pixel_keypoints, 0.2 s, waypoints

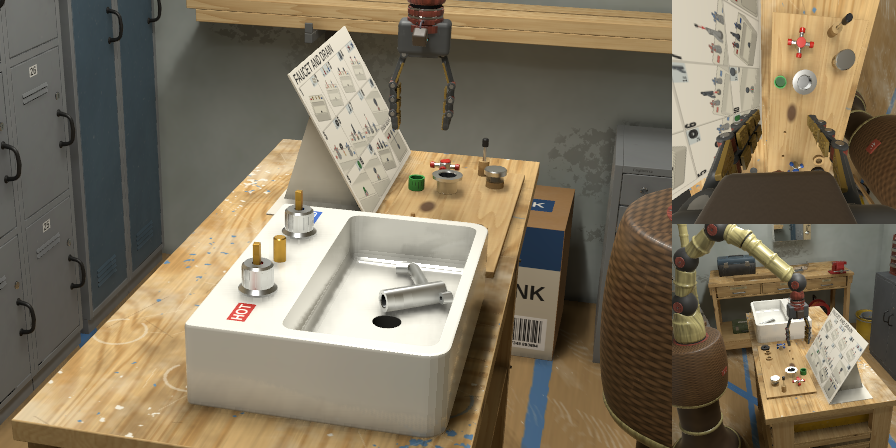R 155 -192 2037, -2 93 36, 99 7 -13, 76. Base. Camera 1606, 2 -93 -37

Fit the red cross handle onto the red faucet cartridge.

R596253525568345526619350524 B500500500
